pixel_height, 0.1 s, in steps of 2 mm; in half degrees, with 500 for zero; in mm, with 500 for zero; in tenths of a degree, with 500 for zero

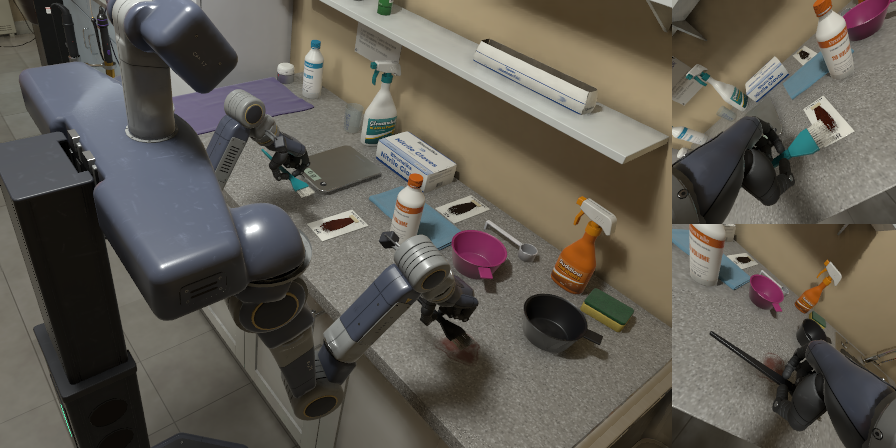R 273 770 710, 0 100 0, 81 0 59, 2, tips 18 34 106, 19 58 108, 7 45 63, -10 42 56, -22 42 51. L -35 768 1129, 0 100 0, -81 0 -59, 1, tips 18 -36 105, 18 -61 107, 6 -45 63, -10 -43 56, -22 -42 51. Base. Camera 1797, 6 62 78, 99 -10 0

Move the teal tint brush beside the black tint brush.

R436318513500500500498t501504497i501494497m500500501r500500500l500500500 L288178515500500500499t500496498i500504498m500500501r500500500l501501501 B501553500
